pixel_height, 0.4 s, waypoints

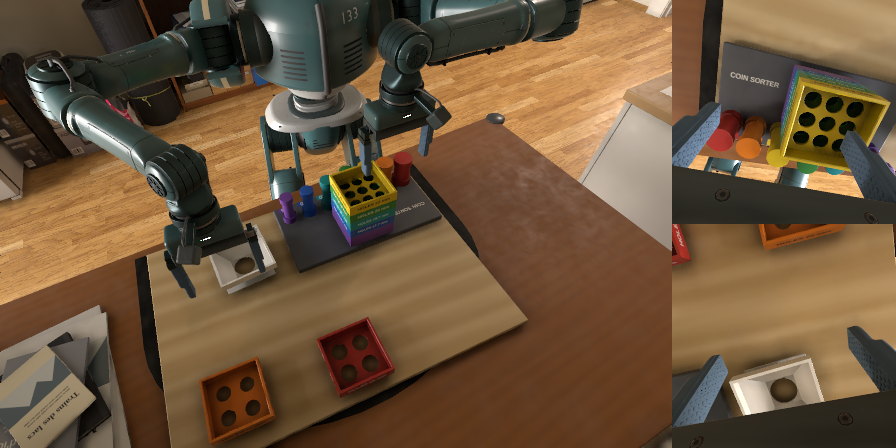R -215 546 340, 8 98 -18, -93 0 -38, 109. L 86 478 546, 0 100 -1, -92 0 -40, 109. Base. Camera 683, -4 77 63, 100 5 0

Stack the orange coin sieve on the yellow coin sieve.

R227362082478500492500 L471145204500500500501 B500500500
